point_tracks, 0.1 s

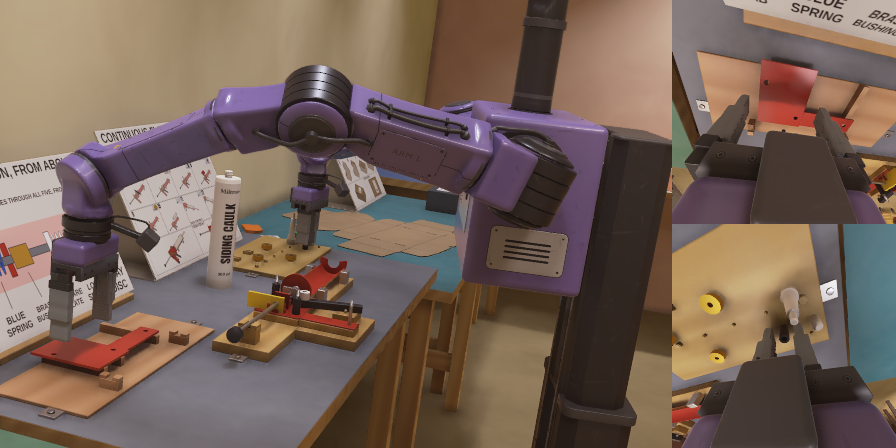R -69 33 2007, -11 97 21, 44 -14 89, 28. L -358 137 1214, -12 97 21, 28 -17 94, 94. Base. Camera 492, 12 -97 -21
0: (310.7, 186.6, 1.982)
1: (300.4, 238.6, 1.986)
2: (310.1, 235.4, 2.029)
10: (86.1, 237.8, 1.189)
11: (102.8, 309.4, 1.268)
12: (57.5, 331.7, 1.160)
base: (0.000, 0.000, 0.000)

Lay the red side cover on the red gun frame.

0: (310.7, 186.5, 1.982)
1: (302.2, 237.9, 1.994)
2: (308.3, 235.9, 2.021)
10: (86.0, 237.9, 1.189)
11: (102.8, 309.5, 1.268)
12: (57.5, 331.7, 1.160)
